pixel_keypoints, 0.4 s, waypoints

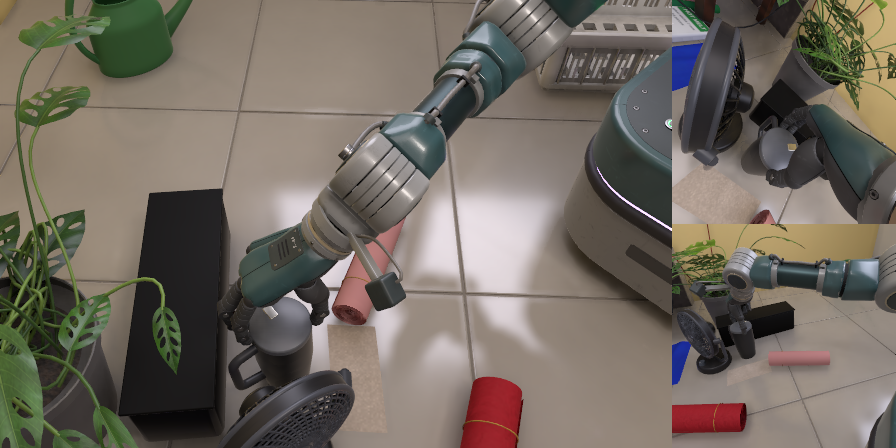R -62 113 690, -2 63 78, -98 16 -15, 66, tips 15 7 124, 24 88 125, 6 89 125, -10 42 57, -21 41 52. Camera 743, 0 -62 -78

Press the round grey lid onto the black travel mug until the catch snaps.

R440560508476642506414658509t501504500i500498500m500497500r500501499l500500499
